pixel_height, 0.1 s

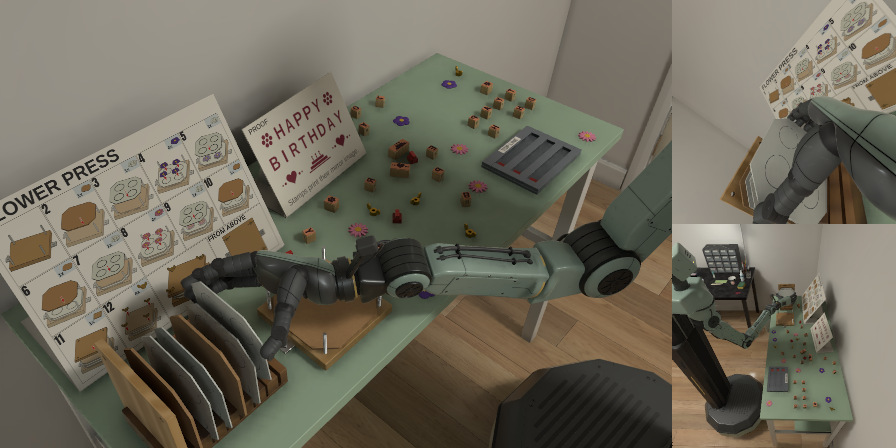R -158 672 521, -69 12 -72, -72 0 69, 115, tips 21 -27 139, 27 137 142, 5 138 143, -16 138 137. Base. Camera 823, -1 69 72, 100 1 0

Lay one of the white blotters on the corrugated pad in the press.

R225311161503500498500t497502500i500490504m500496501r500501500 B500500500
